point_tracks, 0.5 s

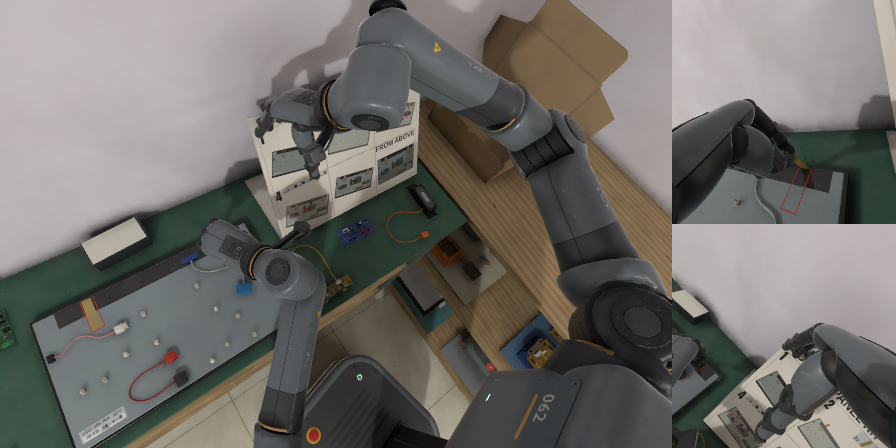R -78 -124 560, -18 42 89, -72 -67 17, 96, tips 17 -13 122, 29 106 124, 6 107 125, -18 107 121. L -235 22 688, -42 0 91, 80 47 37, 0, tips 17 -41 124, 24 -53 125, 6 -44 69, -13 -41 61. Base. Camera 733, 18 -42 -89
0: (293.2, 93.3, 0.453)
1: (312.9, 170.8, 0.550)
2: (264.1, 127.0, 0.570)
3: (0.017, -0.013, 0.122)
4: (0.029, 0.106, 0.124)
5: (0.006, 0.107, 0.125)
6: (-0.018, 0.107, 0.121)
10: (228.2, 235.2, 0.579)
11: (224.9, 235.7, 0.692)
12: (215.8, 231.3, 0.684)
13: (0.017, -0.041, 0.124)
14: (0.024, -0.053, 0.125)
15: (0.006, -0.044, 0.069)
16: (-0.013, -0.041, 0.061)
base: (0.000, 0.000, 0.000)

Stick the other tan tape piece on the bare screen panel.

0: (293.2, 93.6, 0.453)
1: (312.9, 171.1, 0.550)
2: (264.1, 127.2, 0.570)
10: (231.1, 241.9, 0.588)
11: (230.4, 247.2, 0.702)
12: (221.4, 242.9, 0.696)
13: (0.018, -0.045, 0.122)
14: (0.023, -0.049, 0.123)
16: (-0.013, -0.042, 0.061)
